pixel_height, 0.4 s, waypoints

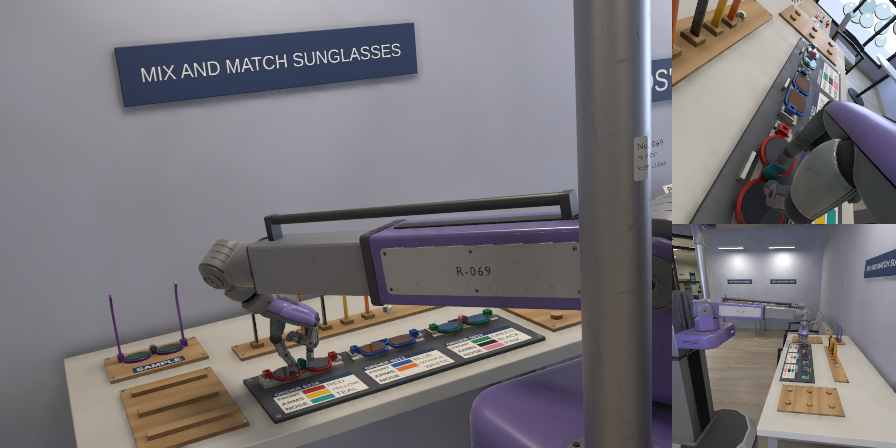R -115 500 1147, 1 100 1, 94 -1 35, 4, tips 14 30 122, 15 65 123, 7 33 71, -8 28 66, -17 31 57. Base. Camera 534, -2 22 97, 99 10 0

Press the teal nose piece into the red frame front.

R289352046500500500503t500500500i500501501m499503515r499502508l499502509 B500500500
